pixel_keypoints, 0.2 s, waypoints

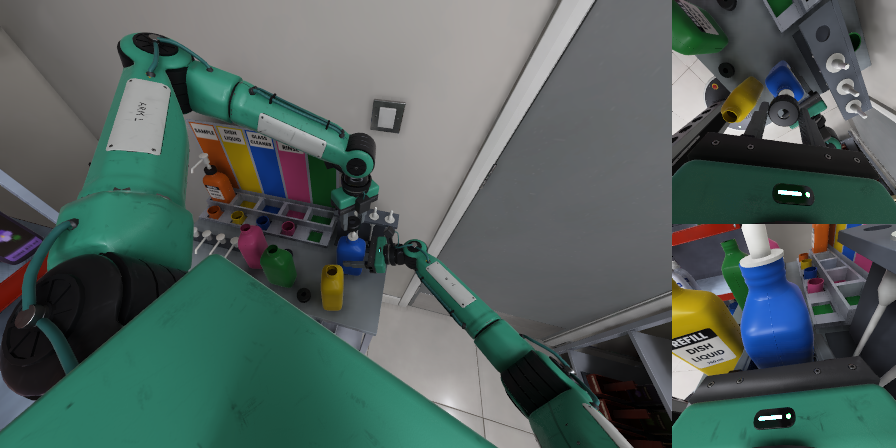R 42 100 770, -93 4 36, 21 -74 64, 62. L 46 -7 642, 0 65 76, 86 -38 33, 44. Base. Camera 739, 0 -65 -76

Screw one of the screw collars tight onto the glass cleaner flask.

R548544500510557504514531496 L518445499524489497507500501 B500500500
